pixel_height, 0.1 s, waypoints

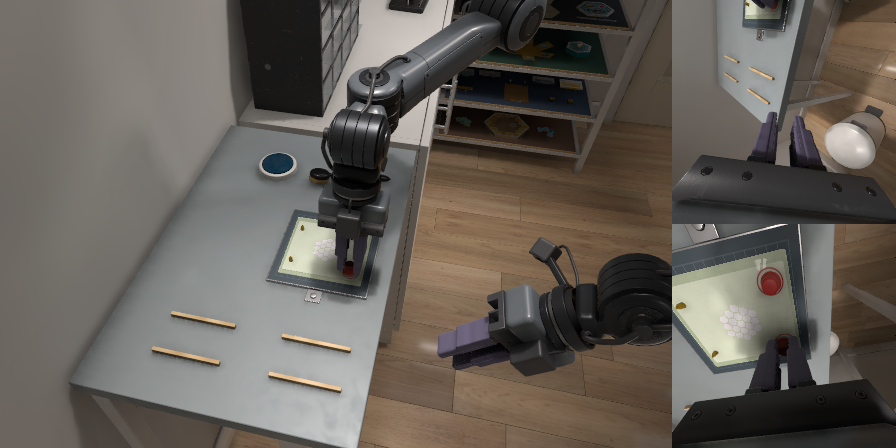R 20 610 503, -4 98 -17, 97 0 -23, 14. L 142 551 315, -71 69 13, 68 72 -13, 20. Base. Camera 641, 0 72 69, 100 0 0

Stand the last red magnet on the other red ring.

R350261029500500500523 L455349090500500500500 B500500500
